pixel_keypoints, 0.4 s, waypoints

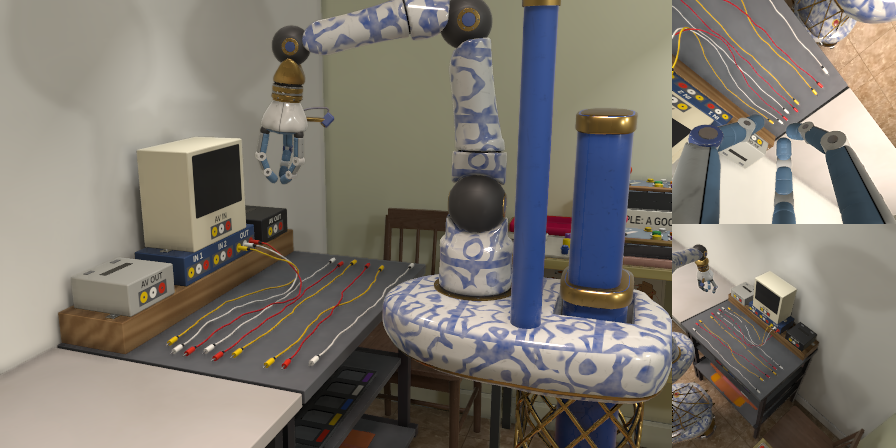R -111 -96 1405, -11 95 29, -13 27 -95, 23, tips 0 -34 147, 10 6 146, -10 6 147. Base. Camera 608, -2 -97 -25

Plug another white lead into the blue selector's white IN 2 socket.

R441426534449505535440516534t500500499i500500500m500500500 B500500500
